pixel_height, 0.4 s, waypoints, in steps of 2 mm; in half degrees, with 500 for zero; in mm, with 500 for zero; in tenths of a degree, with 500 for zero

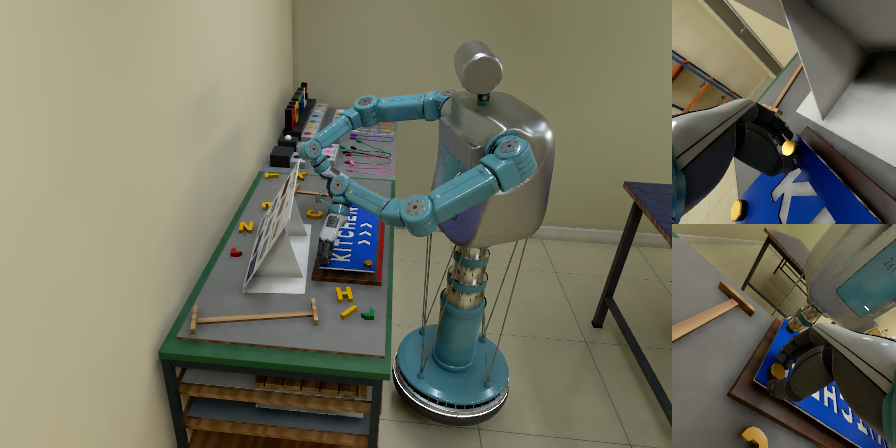R 33 919 1761, 3 100 0, 98 -3 -19, 28, tips 15 25 124, 23 68 125, 7 67 125. L -7 921 1374, -1 100 -3, 30 4 95, 26, tips 15 -26 124, 24 -68 125, 7 -67 125. Base. Camera 1820, 1 50 86, 100 -2 0

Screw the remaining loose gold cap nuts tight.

R339198450500578500480t500508499i500495500m500493498 L326256449500570500479t501484496i499507498m499507498 B500500500
